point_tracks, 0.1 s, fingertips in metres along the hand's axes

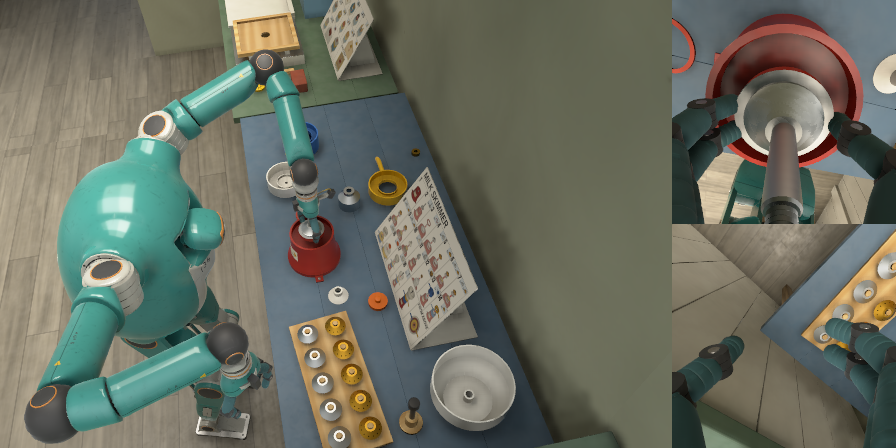R -179 353 1196, 4 62 78, 54 -67 51, 64, tips 0 -41 145, 12 40 147, -12 40 147. L -74 13 1708, 4 63 78, 38 71 -60, 65, tips 0 42 145, 12 -41 146, -12 -40 146. Base. Camera 1470, -4 -63 -78
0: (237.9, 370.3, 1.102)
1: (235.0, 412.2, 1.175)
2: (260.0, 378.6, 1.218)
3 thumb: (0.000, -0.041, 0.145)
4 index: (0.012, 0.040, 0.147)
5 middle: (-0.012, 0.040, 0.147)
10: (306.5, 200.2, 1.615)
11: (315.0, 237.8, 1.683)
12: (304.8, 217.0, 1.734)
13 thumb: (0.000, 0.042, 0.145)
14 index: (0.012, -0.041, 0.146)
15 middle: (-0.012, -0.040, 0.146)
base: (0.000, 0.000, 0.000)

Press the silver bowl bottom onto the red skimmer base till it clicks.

0: (237.7, 370.3, 1.102)
1: (234.8, 412.3, 1.175)
2: (260.0, 378.5, 1.218)
3 thumb: (0.000, -0.041, 0.146)
4 index: (0.012, 0.040, 0.146)
5 middle: (-0.012, 0.040, 0.146)
10: (306.3, 201.9, 1.621)
11: (313.9, 237.5, 1.693)
12: (305.5, 220.3, 1.735)
13 thumb: (0.000, 0.005, 0.134)
14 index: (0.012, -0.007, 0.138)
15 middle: (-0.012, -0.007, 0.138)
